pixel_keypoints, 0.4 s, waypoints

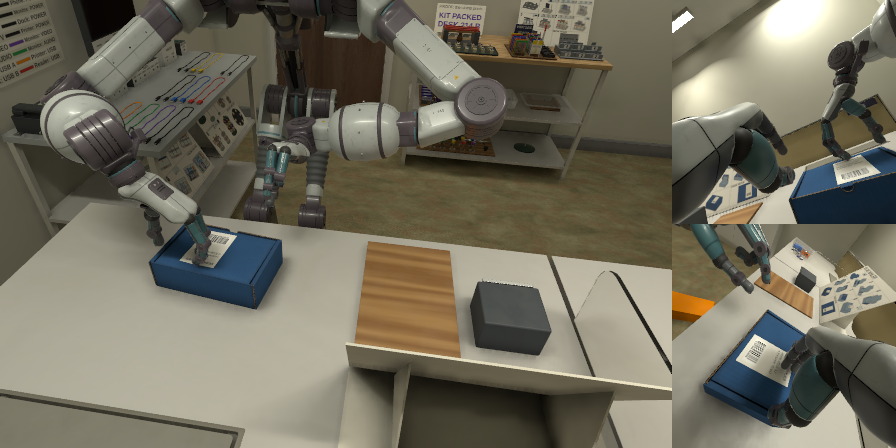R -327 43 883, -14 77 63, 95 28 -12, 70, tips 21 14 153, 29 100 155, 5 108 157. L -147 -63 947, -21 93 -30, -6 29 95, 12, tips 22 -35 153, 23 -81 155, 9 -54 93. Base. Camera 681, 3 -79 -61

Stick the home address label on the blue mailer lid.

R348445533335504530370522532t500500500i500501500m501495498 L473380468460460480460445453t500518500i498482500m500500500 B500500500
